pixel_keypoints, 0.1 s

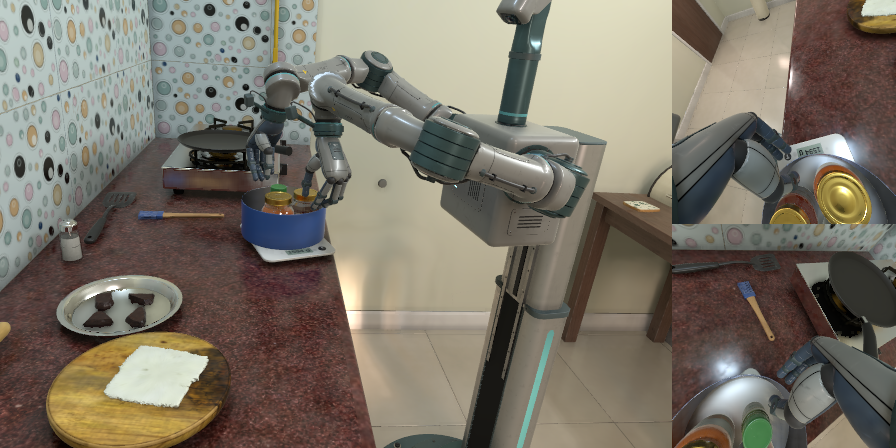R -179 -120 1231, 11 99 -4, -62 10 78, 26, tips 15 27 122, 21 68 123, 4 68 122, -13 68 119, -28 70 108. L -52 -56 1101, -45 72 53, -57 -69 45, 26, tips 15 -27 122, 21 -68 123, 4 -68 123, -12 -69 120, -28 -70 108. Camera 501, 7 -92 -37

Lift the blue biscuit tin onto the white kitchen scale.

R429328489440398487429405491t500499500i500500500m500500500r500500500l500500500 L512366487480424488492444488t500500500i500499500m500500500r500500500l500500500
